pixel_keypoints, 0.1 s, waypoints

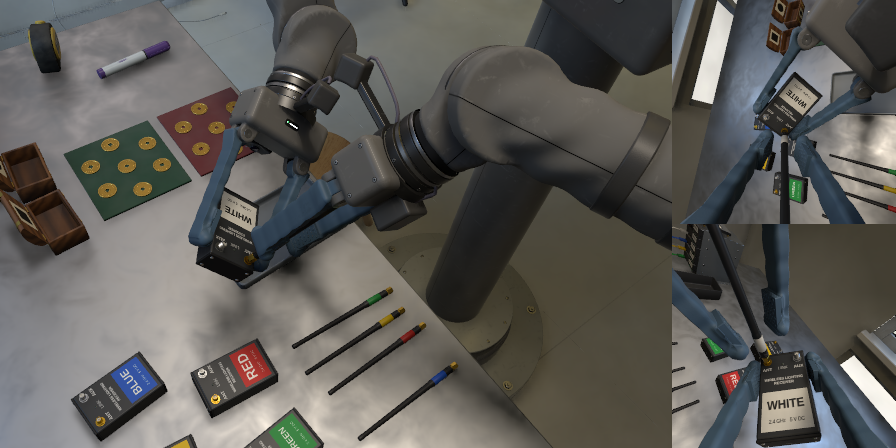R -109 21 628, -34 92 -22, -71 -40 -58, 54. L -53 15 593, -70 42 57, 61 -4 79, 27. Camera 722, 8 -58 -81

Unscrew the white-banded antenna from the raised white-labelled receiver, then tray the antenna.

R438377499420545495370510503 L536437501464537490428503512
